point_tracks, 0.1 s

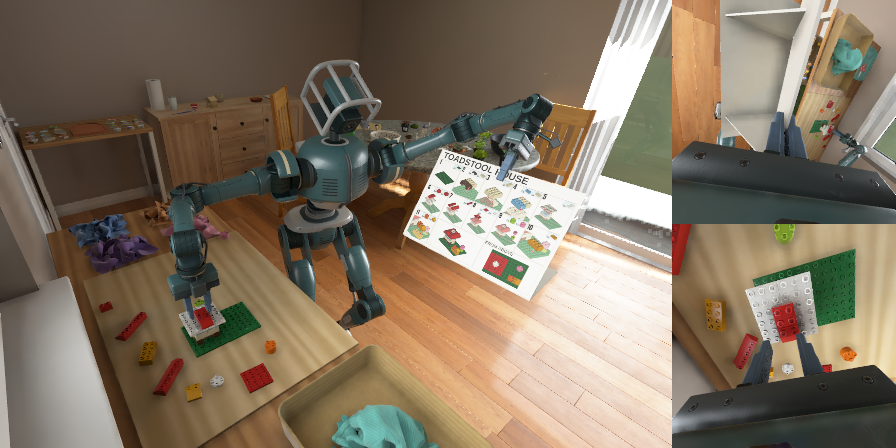R -358 225 973, -4 86 51, 81 -27 53, 34. L 474 -134 1058, -40 91 14, -63 -16 -76, 3. Base. Camera 828, 3 -86 -50
0: (191.5, 272.3, 0.912)
1: (188.2, 312.8, 0.958)
2: (208.9, 304.7, 0.987)
10: (520.8, 136.7, 1.041)
11: (499.8, 175.1, 1.049)
12: (502.1, 177.2, 1.066)
base: (0.000, 0.000, 0.000)

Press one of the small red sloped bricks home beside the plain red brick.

0: (185.7, 265.6, 0.894)
1: (181.5, 307.7, 0.939)
2: (205.6, 298.5, 0.971)
10: (520.9, 136.5, 1.041)
11: (500.0, 175.0, 1.050)
12: (502.0, 176.8, 1.065)
